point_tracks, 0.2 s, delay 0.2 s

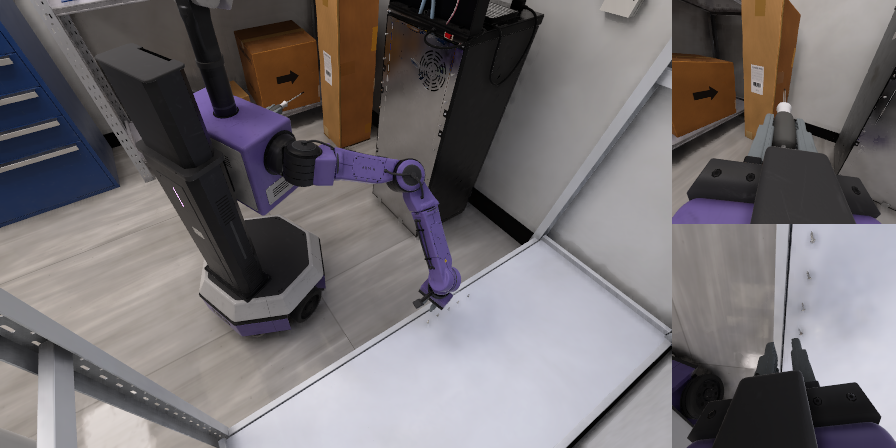R 331 286 1144, 1 58 82, 71 57 -41, 23. L -267 -512 1443, 60 -62 51, 80 47 -37, 29. Base. Camera 1312, -3 -65 -76
0: (436.3, 289.5, 1.046)
1: (423.0, 299.3, 1.153)
2: (432.9, 307.4, 1.135)
10: (256.1, 121.0, 1.382)
11: (279.5, 110.7, 1.434)
12: (271.4, 106.9, 1.452)
base: (0.000, 0.000, 0.000)

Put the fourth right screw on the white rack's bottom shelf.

0: (439.7, 260.5, 1.043)
1: (424.3, 262.0, 1.162)
2: (432.0, 271.6, 1.153)
10: (256.1, 121.0, 1.381)
11: (278.7, 110.2, 1.435)
12: (272.2, 107.2, 1.450)
